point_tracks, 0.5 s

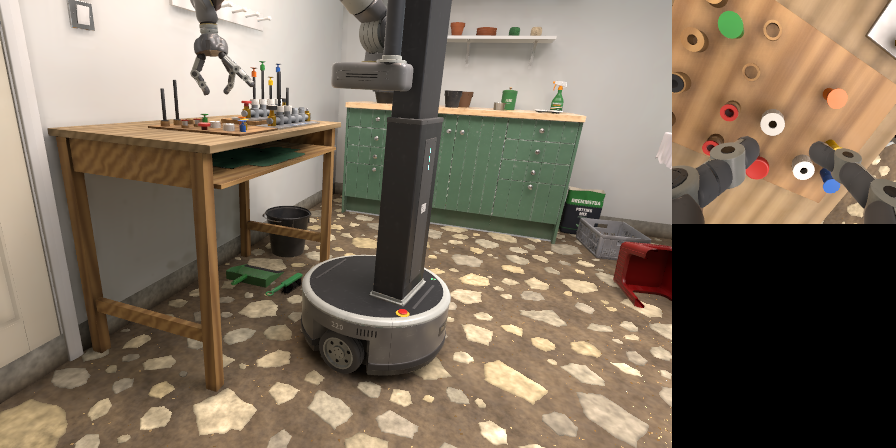R -425 -481 1416, 3 94 34, 99 -8 13, 46, tips 0 -35 176, 30 125 157, 0 34 178, -30 125 157. Base. Camera 999, 5 -95 -32
0: (210.6, 50.5, 1.376)
1: (205.5, 87.6, 1.412)
2: (224.6, 87.0, 1.421)
3: (0.000, -0.035, 0.176)
4: (0.030, 0.125, 0.157)
5: (0.000, 0.034, 0.178)
6: (-0.030, 0.125, 0.157)
base: (0.000, 0.000, 0.000)

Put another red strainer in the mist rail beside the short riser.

0: (180.6, 67.5, 1.334)
1: (175.7, 105.1, 1.369)
2: (195.6, 104.7, 1.378)
4: (0.030, 0.125, 0.156)
